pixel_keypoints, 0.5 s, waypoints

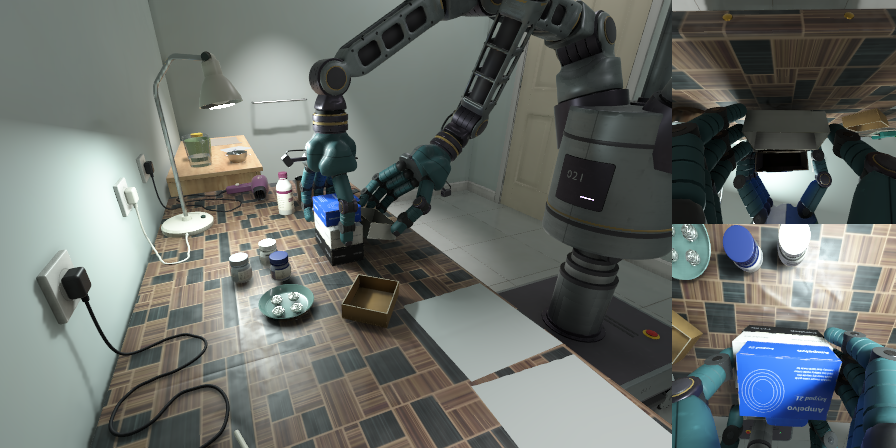R -11 -8 887, 1 91 41, -40 -37 84, 145, tips 0 -91 231, 37 78 235, 0 82 234, -37 79 234. L 133 -25 932, -67 74 5, 33 35 -87, 136, tips 0 87 231, 37 -73 235, 0 -78 234, -37 -74 234. Camera 453, -4 -91 -42

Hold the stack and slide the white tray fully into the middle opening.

R494429500507510508485479492t500503500i500499500m500496500r500498500 L576446511557502512535477498t500497500i500500500m500506500r500500500
